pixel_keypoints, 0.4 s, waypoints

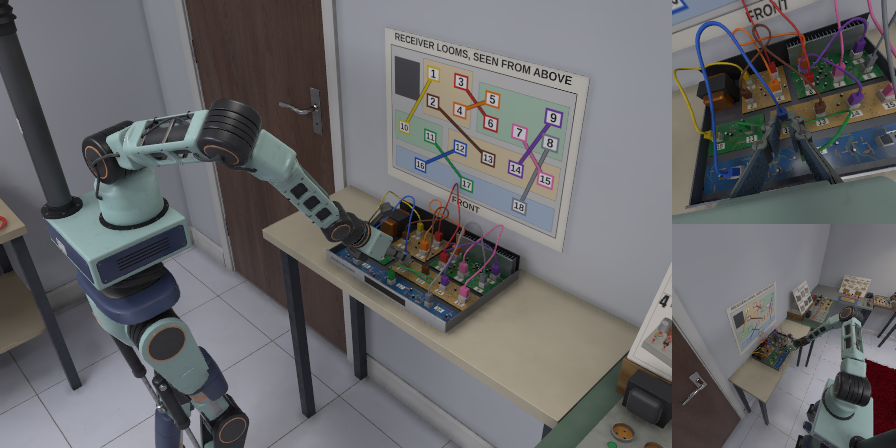R 156 76 1568, 57 29 77, 66 39 -64, 15. Base. Camera 991, -6 -84 -55

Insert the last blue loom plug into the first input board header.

R536529504559546501565551507 B500500500
